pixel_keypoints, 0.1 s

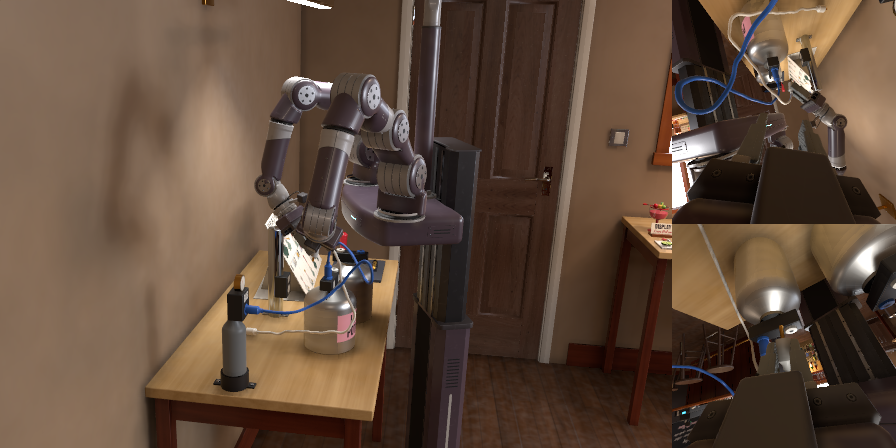R -66 70 1862, 58 81 0, 45 -33 83, 19. L -37 37 1548, -1 21 98, -88 -47 9, 46. Base. Camera 865, 3 -96 -28

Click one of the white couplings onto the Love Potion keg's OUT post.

R461488501489533497491531489 L483506500 B500500500
